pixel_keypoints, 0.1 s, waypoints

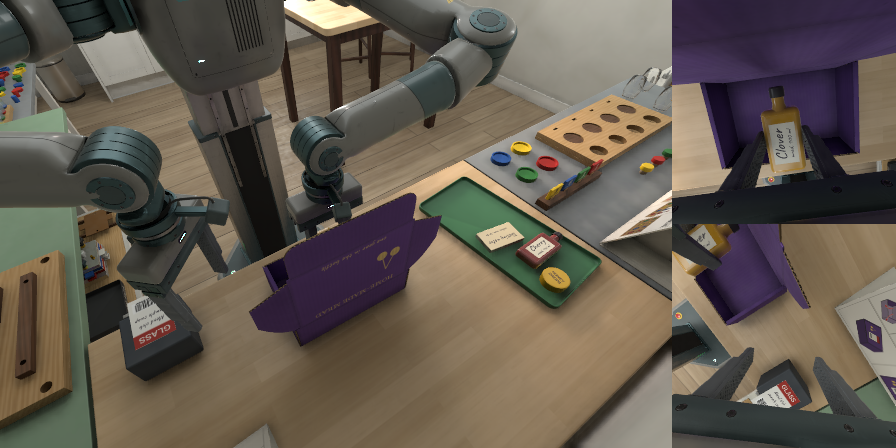R -212 114 538, 5 66 75, -17 75 -64, 95. L -11 53 689, 5 66 75, -86 41 -30, 56. Base. Camera 674, -5 -66 -75

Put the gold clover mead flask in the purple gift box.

R340536502384559501354652499 L466499471459568476488548472 B500500500
